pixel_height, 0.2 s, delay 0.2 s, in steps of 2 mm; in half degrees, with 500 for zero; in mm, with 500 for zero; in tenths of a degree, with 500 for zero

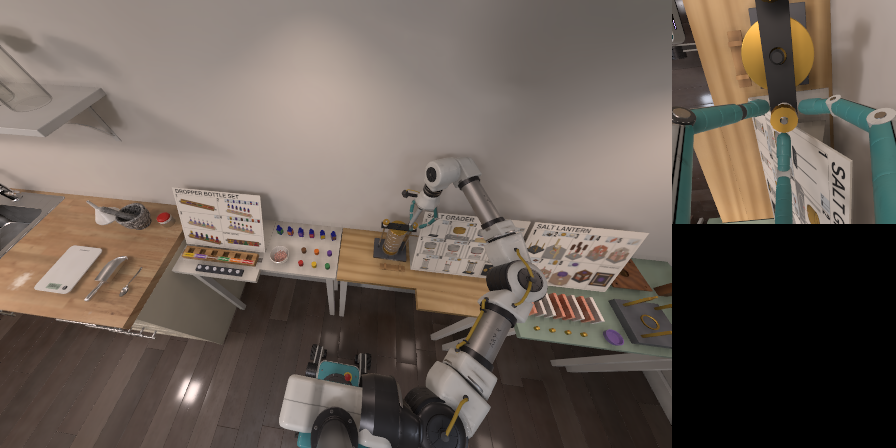R 324 771 525, 0 100 0, 70 0 71, 34, tips 0 -23 200, 20 12 199, -20 12 200. Base. Camera 1874, 0 82 57, 100 0 0

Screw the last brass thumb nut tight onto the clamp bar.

R414224552500402500476t500507500i494497500m507496500 B500500500
